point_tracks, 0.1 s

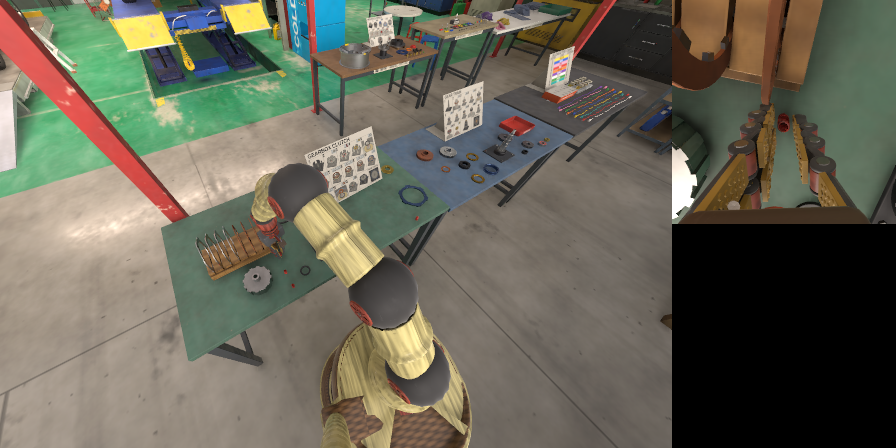R -256 124 1010, 0 59 81, 69 -58 42, 17. Base. Camera 927, 0 -59 -81
0: (272.1, 236.2, 0.913)
1: (275.0, 253.1, 1.002)
2: (281.5, 247.9, 1.018)
base: (0.000, 0.000, 0.000)

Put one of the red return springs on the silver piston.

0: (272.2, 236.1, 0.913)
1: (276.5, 251.9, 1.006)
2: (280.0, 249.1, 1.014)
